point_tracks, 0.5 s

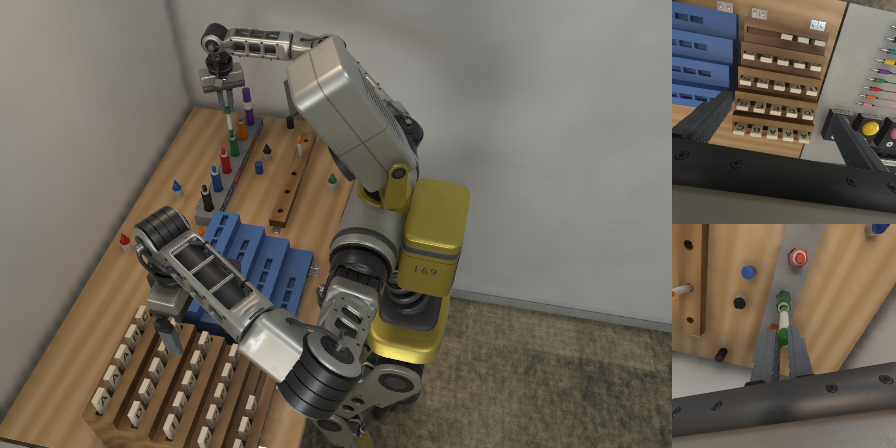R -302 -322 1574, 0 67 74, -95 24 -22, 11. L -238 152 936, 0 67 74, -26 72 -65, 110. Base. Camera 1159, 0 -67 -74
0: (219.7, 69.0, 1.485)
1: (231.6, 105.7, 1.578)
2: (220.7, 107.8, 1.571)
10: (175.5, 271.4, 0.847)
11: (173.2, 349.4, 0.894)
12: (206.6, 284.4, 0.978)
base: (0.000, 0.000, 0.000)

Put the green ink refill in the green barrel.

0: (222.9, 87.4, 1.528)
1: (233.7, 122.2, 1.619)
2: (224.4, 124.1, 1.614)
10: (175.5, 271.3, 0.847)
11: (173.2, 349.4, 0.894)
12: (206.6, 284.3, 0.978)
